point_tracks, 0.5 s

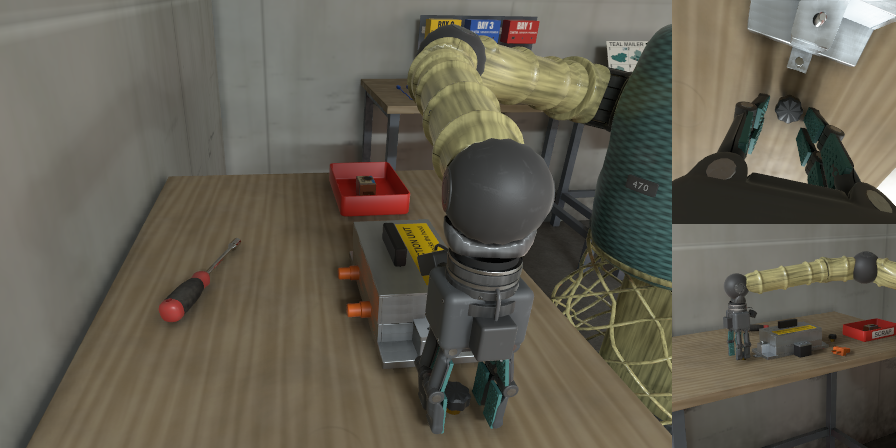R 128 181 497, -1 90 44, 99 -4 12, 48. Base. Camera 409, 2 -90 -44
0: (475.8, 302.1, 0.444)
1: (427.5, 401.3, 0.493)
2: (490.9, 395.7, 0.501)
base: (0.000, 0.000, 0.000)

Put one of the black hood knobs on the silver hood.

0: (475.5, 301.7, 0.445)
1: (441.0, 399.7, 0.495)
2: (477.2, 396.6, 0.499)
